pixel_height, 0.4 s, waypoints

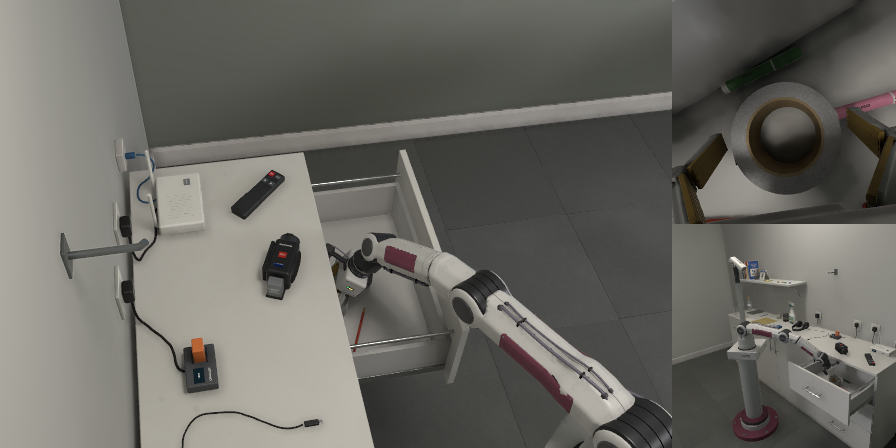R 32 1724 1193, -46 88 7, 15 0 99, 144. Camera 1754, 3 76 64, 100 -4 0

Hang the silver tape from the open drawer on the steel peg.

R323298029500500500452
